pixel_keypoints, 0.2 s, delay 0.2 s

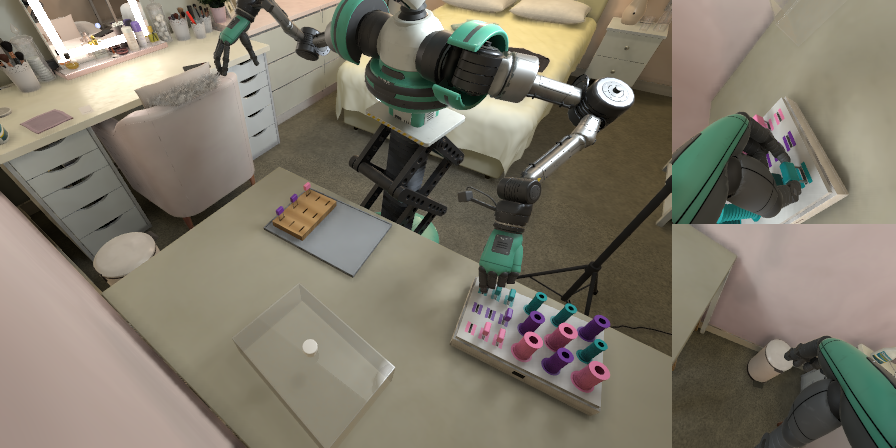R -309 -507 1053, 2 69 73, -78 47 -42, 96, tips 15 -12 123, 21 106 124, 4 106 125, -13 107 122, -28 104 102. L 348 137 751, 18 74 65, 52 -63 58, 11, tips 15 -28 124, 16 -63 125, 7 -45 63, -10 -42 56, -22 -42 51. Base. Camera 719, -2 -69 -73

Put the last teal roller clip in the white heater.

R395202500 L657525482652571487648589481t500503500i500496500m500500500r500501501l500500500 B500500500
